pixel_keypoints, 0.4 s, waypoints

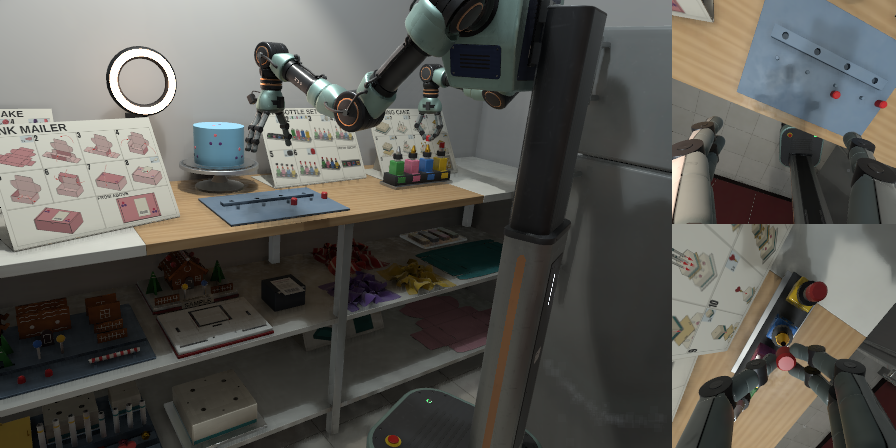R 359 -341 1932, 0 95 30, 93 12 -36, 10, tips 0 -15 145, 12 14 146, -12 11 147. L -184 -225 1396, -6 95 32, 60 -23 77, 126, tips 0 75 145, 12 -74 147, -12 -74 147. Base. Camera 466, 6 -95 -32

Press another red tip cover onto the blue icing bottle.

R592323504589370503593370505t500511495i500491497m500490496 L435314500451375500415383500 B500500499
